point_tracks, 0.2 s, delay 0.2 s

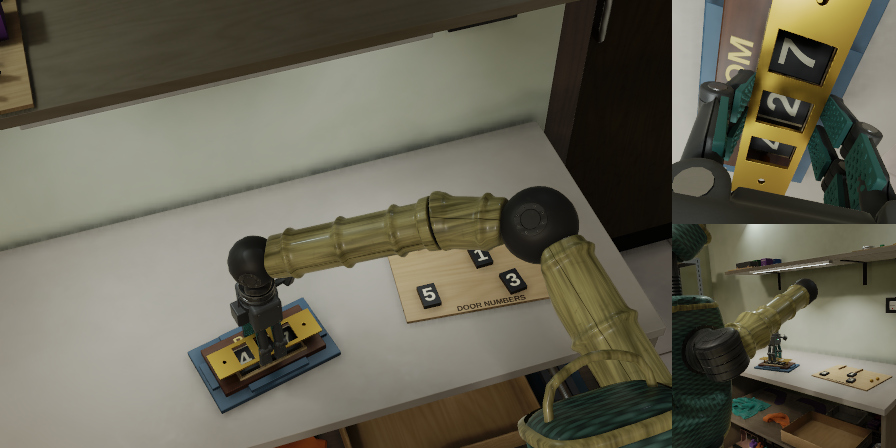R -132 213 1910, 2 65 76, 49 65 -58, 57. Camera 2471, -3 -65 -76
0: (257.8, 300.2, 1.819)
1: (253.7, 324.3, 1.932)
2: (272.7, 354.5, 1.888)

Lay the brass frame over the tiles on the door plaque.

0: (258.6, 304.7, 1.829)
1: (255.6, 330.2, 1.939)
2: (272.2, 356.5, 1.900)
